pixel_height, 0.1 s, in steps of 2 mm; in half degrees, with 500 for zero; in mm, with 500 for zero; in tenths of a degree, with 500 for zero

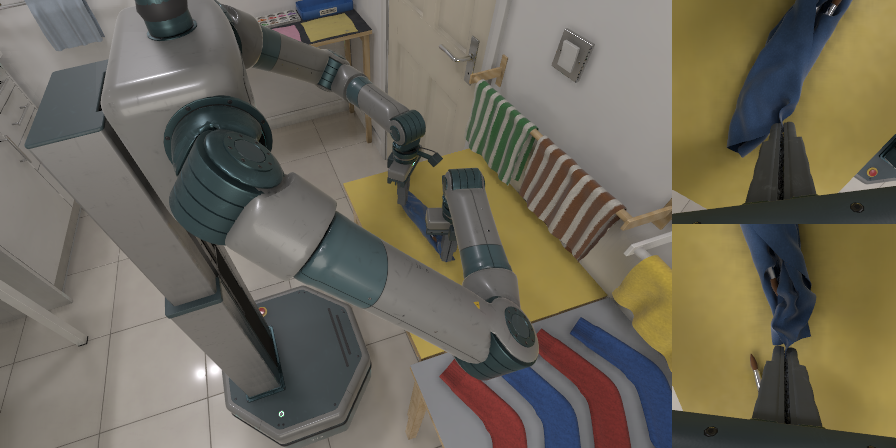R 212 831 553, 0 100 0, 100 0 -8, 2. L 120 825 756, 0 100 1, -48 0 -88, 2. Base. Camera 1641, -7 77 63, 100 9 0

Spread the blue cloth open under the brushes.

R447249413500499500498 L402191415500510501498 B500500500
